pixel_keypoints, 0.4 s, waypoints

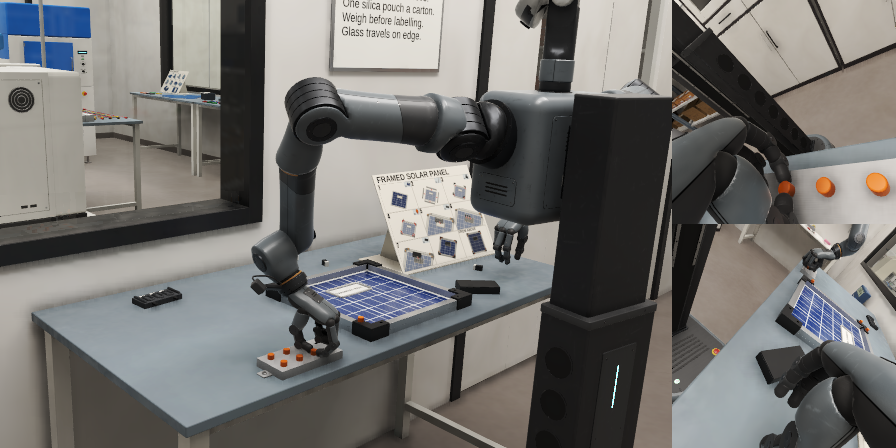R 487 90 1970, -4 97 24, -77 13 -62, 39, tips 17 19 124, 26 75 125, 6 74 125, -13 40 66. L -39 262 1431, -4 97 23, -96 -10 26, 2, tips 17 -31 107, 25 -55 109, 6 -44 71, -13 -40 63. Base. Camera 620, 4 -97 -24

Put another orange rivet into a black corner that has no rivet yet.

R677484500680544501665549499t500500500i500500500m500500500r500500500 L482604499476688499483689500t501495498i499507496m500500496r500500496 B500500500
